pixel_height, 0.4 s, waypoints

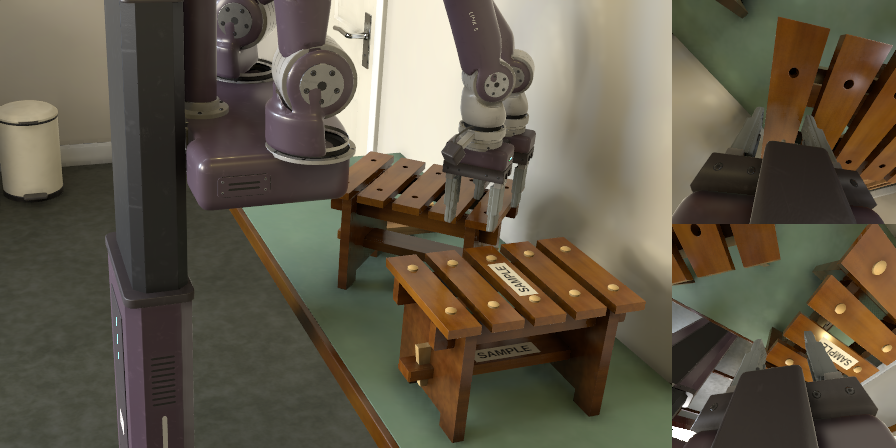R 240 590 1324, 0 100 1, 91 0 -42, 56. L 317 632 1521, 0 100 1, -91 -1 41, 56. Base. Camera 842, 2 42 91, 100 -5 0

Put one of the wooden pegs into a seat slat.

R470216253 L497184228500500500500 B500500500
